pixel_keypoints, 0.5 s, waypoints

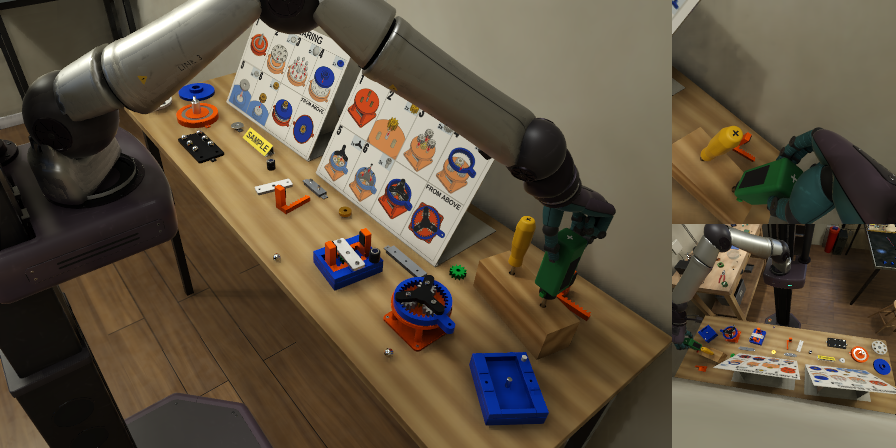R 360 35 826, 11 85 52, 85 -35 39, 37, tips 14 19 124, 24 70 125, 6 71 125, -10 43 56, -22 42 51. Base. Camera 762, 0 -77 -64

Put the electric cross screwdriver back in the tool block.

R736433504708548497744519509t501488500i500515500m500514500r500498505l500498503 B500500500
